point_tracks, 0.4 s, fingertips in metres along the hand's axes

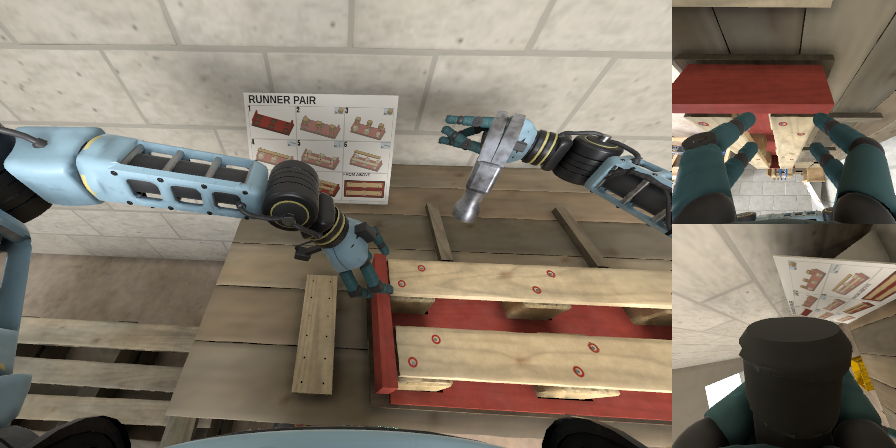R 244 -199 495, -85 -40 33, -17 82 55, 0, tips 19 24 126, 19 34 141, -19 8 139, -19 -11 140. L 73 84 438, 57 54 62, 5 -77 63, 59, tips 19 38 131, 19 -37 131, -19 -38 131, -19 38 131. Base. Head 0 50. Camera 517, 0 -63 -77
0: (519.9, 142.5, 0.456)
1: (456.9, 120.3, 0.490)
2: (452.6, 130.5, 0.501)
3 thumb: (0.019, 0.024, 0.126)
4 index: (0.019, 0.034, 0.141)
5 middle: (-0.019, 0.008, 0.139)
6 ring: (-0.019, -0.011, 0.140)
10: (337.4, 235.7, 0.364)
11: (374.1, 250.9, 0.463)
12: (376.4, 290.3, 0.413)
13 thumb: (0.019, 0.038, 0.131)
14 index: (0.019, -0.037, 0.131)
15 middle: (-0.019, -0.038, 0.131)
16 ring: (-0.019, 0.038, 0.131)
base: (0.000, 0.000, 0.000)
head: (0.002, 0.880)

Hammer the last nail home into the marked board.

0: (521.1, 141.6, 0.453)
1: (457.3, 120.0, 0.489)
2: (453.1, 130.3, 0.499)
3 thumb: (0.019, 0.055, 0.091)
4 index: (0.019, -0.026, 0.123)
5 middle: (-0.019, 0.001, 0.138)
6 ring: (-0.019, -0.012, 0.140)
10: (337.6, 236.0, 0.363)
11: (374.3, 251.1, 0.462)
12: (376.6, 290.8, 0.412)
13 thumb: (0.019, 0.039, 0.131)
base: (-0.001, 0.010, 0.000)
head: (0.000, 0.881)
